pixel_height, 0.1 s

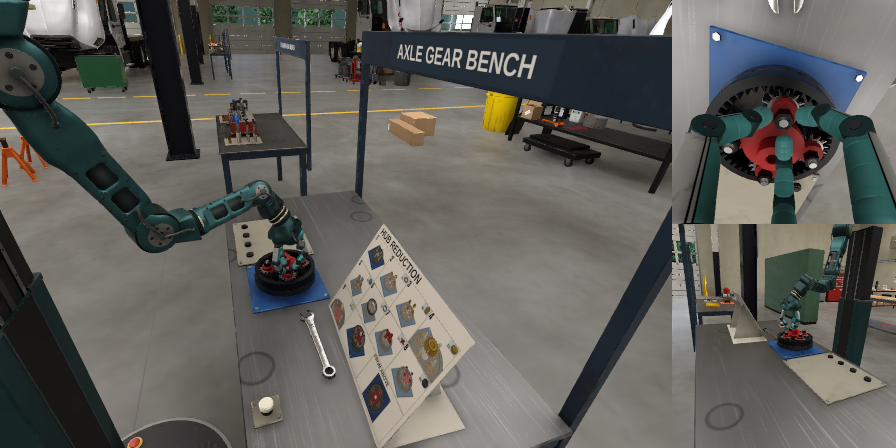R -133 609 840, -1 100 0, -100 -1 -6, 27, tips 0 -22 152, 19 11 152, -18 11 152. Base. Camera 708, 1 49 87, 100 -2 0

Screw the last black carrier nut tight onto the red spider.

R286265096500449499498t500502500i498499500m501499500 B500500500
